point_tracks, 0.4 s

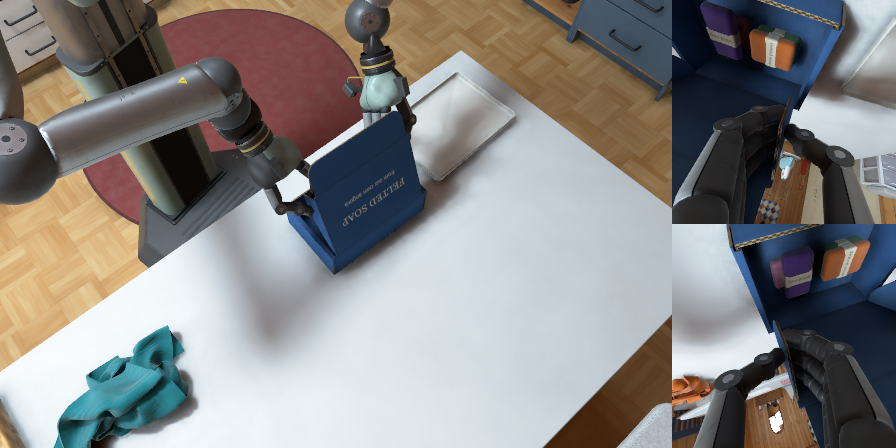R -44 -30 1005, 54 67 51, 77 -63 0, 0, tips 0 -7 142, 23 7 145, 0 9 145, -23 11 146. L 116 -143 1060, 27 86 42, 71 -48 52, 0, tips 0 8 142, 23 -8 144, 0 -8 145, -23 -9 145. Base. Camera 1841, -4 -48 -88
0: (268.8, 156.4, 0.944)
1: (305.4, 209.4, 1.005)
2: (314.2, 202.2, 1.005)
3: (0.000, -0.007, 0.142)
4: (0.023, 0.007, 0.145)
5: (0.000, 0.009, 0.145)
6: (-0.023, 0.011, 0.146)
10: (382.3, 83.9, 1.010)
11: (401.1, 144.2, 1.066)
12: (394.1, 148.5, 1.055)
13: (0.000, 0.008, 0.142)
14: (0.023, -0.008, 0.144)
15: (0.000, -0.008, 0.145)
16: (-0.023, -0.009, 0.145)
base: (0.000, 0.000, 0.000)

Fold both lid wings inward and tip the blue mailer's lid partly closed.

0: (261.3, 158.4, 0.992)
1: (300.9, 210.8, 1.036)
2: (309.1, 203.5, 1.036)
3: (0.000, 0.001, 0.138)
4: (0.023, 0.003, 0.144)
5: (0.000, 0.003, 0.143)
6: (-0.023, 0.003, 0.143)
10: (370.0, 89.0, 1.060)
11: (394.2, 147.2, 1.098)
12: (386.9, 151.2, 1.088)
13: (0.000, -0.001, 0.138)
14: (0.023, -0.005, 0.144)
15: (0.000, -0.001, 0.143)
16: (-0.023, -0.003, 0.143)
